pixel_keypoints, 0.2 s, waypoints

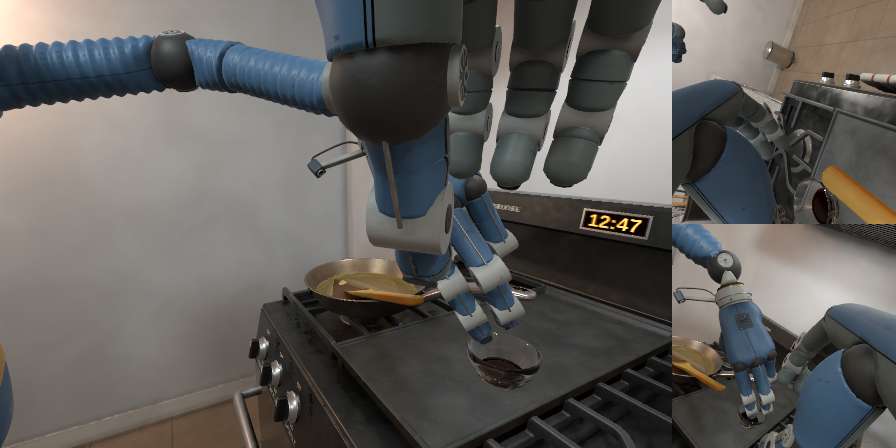R 67 -21 192, 15 78 61, 54 -58 61, 70, tips 27 27 198, 37 123 200, 7 123 200, -22 124 194. L 162 84 435, 51 84 17, 0 -20 98, 112, tips 27 -6 198, 42 -143 200, 11 -144 199, -19 -65 107. Camera 325, -2 -98 -20

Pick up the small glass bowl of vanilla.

R642085501592511508642391494t500500500i500500500m500500500r500501500 L592499508618590502658653517t500498500i501501500m501501500r500500500
